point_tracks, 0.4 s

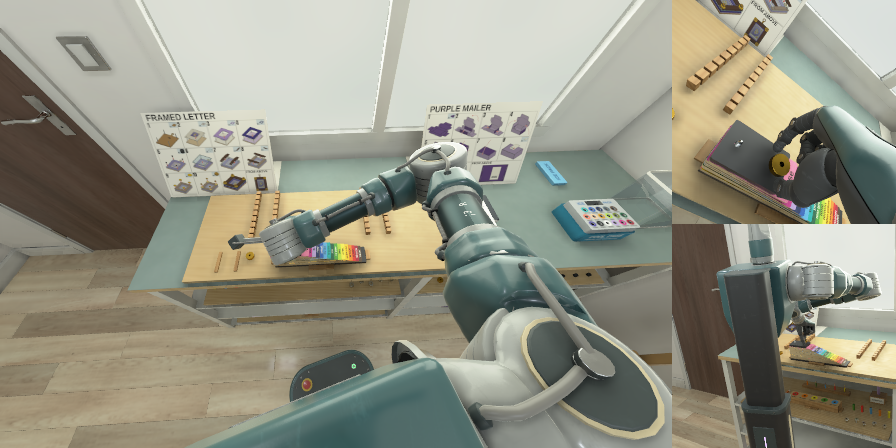R -121 56 648, 0 56 83, -5 -83 56, 15, tips 5 26 124, 25 67 125, 6 45 69, -10 42 62, -22 41 56. Base. Head -18 56. Camera 1466, 0 -56 -83
0: (285.5, 218.5, 0.548)
1: (292.7, 247.7, 0.638)
2: (293.3, 237.0, 0.658)
3: (0.005, 0.026, 0.124)
4: (0.025, 0.067, 0.125)
5: (0.006, 0.045, 0.069)
6: (-0.010, 0.042, 0.062)
7: (-0.022, 0.041, 0.056)
base: (0.000, 0.000, 0.000)
head: (-0.319, 0.977)

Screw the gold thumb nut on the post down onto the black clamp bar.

0: (285.6, 218.5, 0.548)
1: (293.0, 245.3, 0.642)
2: (293.3, 239.3, 0.653)
3: (0.007, 0.043, 0.123)
4: (0.025, 0.050, 0.122)
